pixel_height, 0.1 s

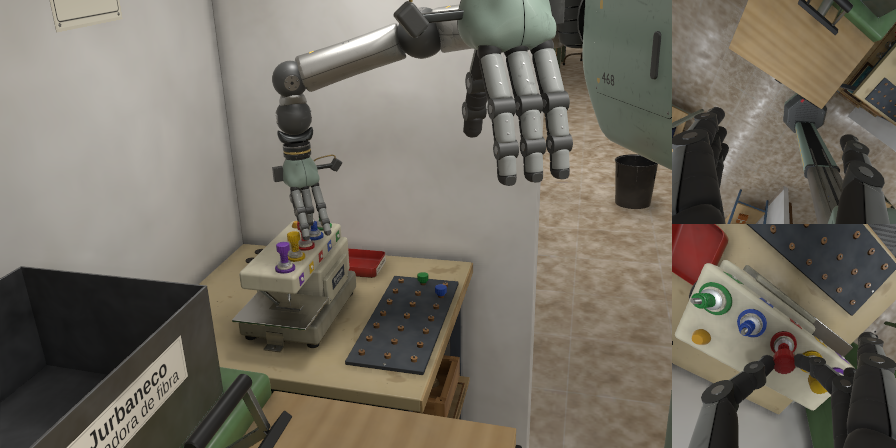R -110 565 1433, 1 100 -2, 37 -2 -93, 19, tips 0 -19 144, 23 87 141, 0 18 146, -23 79 145. L 139 179 624, 0 100 0, -16 0 99, 126, tips 0 76 145, 23 -74 147, 0 -74 147, -23 -74 147. Base. Camera 803, -3 37 93, 100 7 0

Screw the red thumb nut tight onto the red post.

R303220237500554500486t500515494i500500500m500477491r500500499 L499139624
